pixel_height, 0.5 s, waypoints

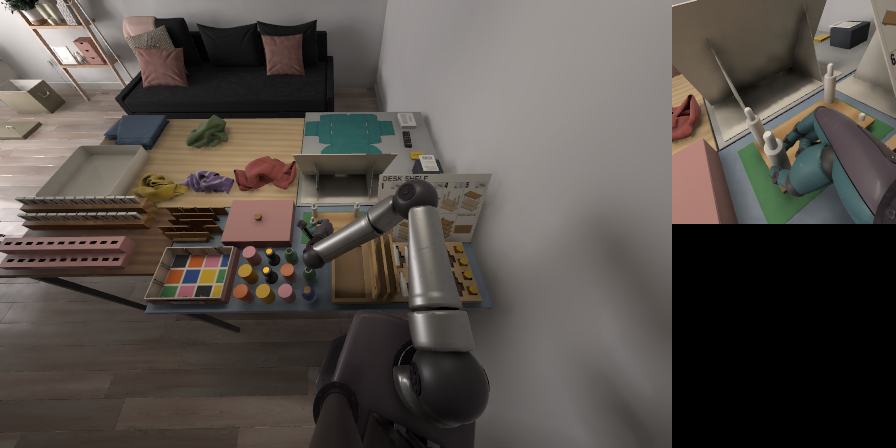R -87 781 488, -48 67 56, 76 0 65, 9, tips 15 29 124, 15 63 125, 6 44 69, -10 40 61, -21 40 55. Camera 869, 0 85 53, 100 0 0

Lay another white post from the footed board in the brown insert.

R330218178478507494491t501513496i502487496m500500495r500501496l499501496
